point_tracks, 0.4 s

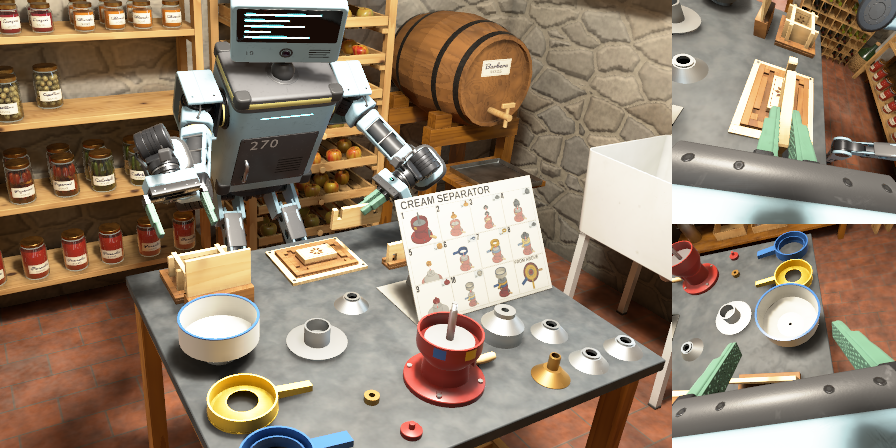R -319 2 1414, 41 88 -26, -82 22 -53, 110. L 74 -42 1784, -80 59 -12, -47 -50 73, 11. Base. Camera 892, 5 -90 -44
0: (166.7, 175.9, 1.445)
1: (213.7, 217.4, 1.449)
2: (156.9, 231.1, 1.380)
10: (397.6, 181.4, 1.798)
11: (359.6, 204.6, 1.795)
12: (365.5, 210.1, 1.772)
base: (0.000, 0.000, 0.000)

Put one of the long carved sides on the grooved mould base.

0: (166.8, 175.9, 1.445)
1: (213.8, 217.3, 1.449)
2: (157.0, 231.0, 1.380)
10: (397.7, 181.3, 1.798)
11: (360.8, 205.5, 1.791)
12: (364.5, 209.0, 1.776)
base: (0.016, -0.060, 0.015)
